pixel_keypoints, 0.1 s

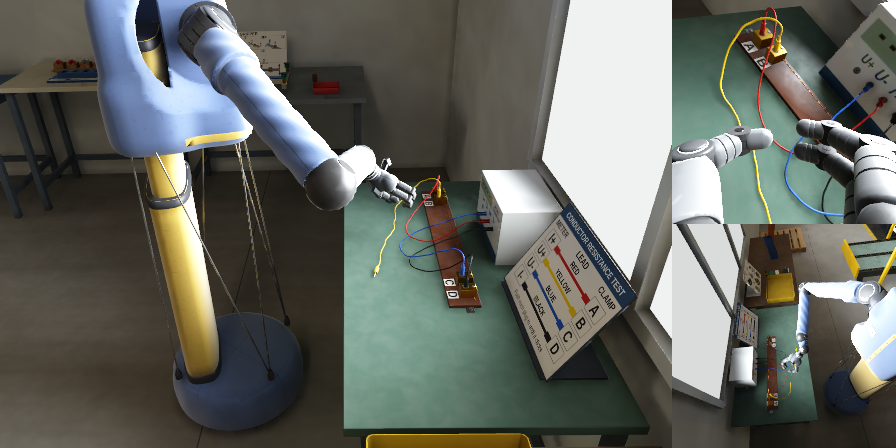R 232 -76 1935, 61 48 63, 68 9 -73, 26, tips 0 -25 159, 15 23 160, -15 23 160. Base. Camera 1066, -3 -85 -52

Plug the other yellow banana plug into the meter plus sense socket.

R545440497558467499571468495t500500501i500500500m500500500 B500500500
